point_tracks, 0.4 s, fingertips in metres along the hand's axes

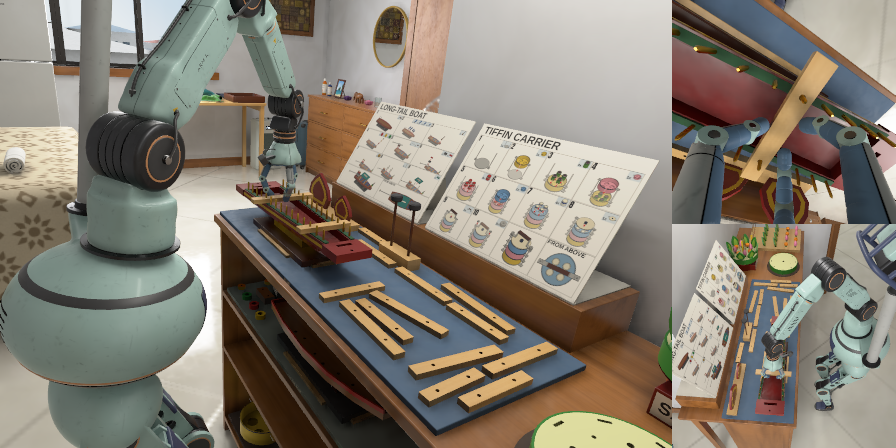R -151 -84 1322, -9 92 39, -49 -38 78, 40, tips 0 -28 146, 24 14 147, -24 14 147. Base. Camera 501, 7 -94 -34
0: (282.7, 150.8, 1.276)
1: (285.2, 196.3, 1.299)
2: (276.5, 189.3, 1.346)
3 thumb: (0.000, -0.028, 0.146)
4 index: (0.024, 0.014, 0.147)
5 middle: (-0.024, 0.014, 0.147)
base: (0.000, 0.000, 0.000)

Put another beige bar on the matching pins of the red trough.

0: (284.0, 145.6, 1.266)
1: (286.4, 191.7, 1.288)
2: (277.8, 184.6, 1.336)
3 thumb: (0.000, -0.028, 0.147)
